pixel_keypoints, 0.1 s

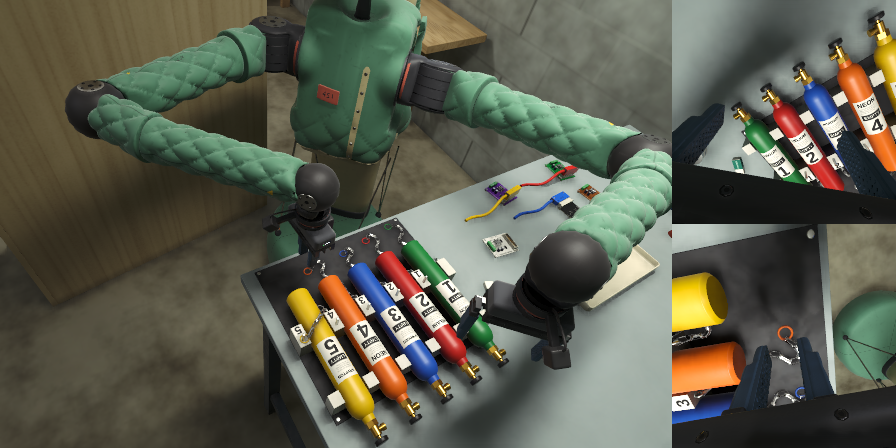R -61 68 941, -11 64 76, -55 -68 49, 27. L 260 186 689, -12 64 76, -96 -27 8, 110. Camera 832, 12 -64 -76

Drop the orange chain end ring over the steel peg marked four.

R475503523476566521465543520 L696616500621655500702691500
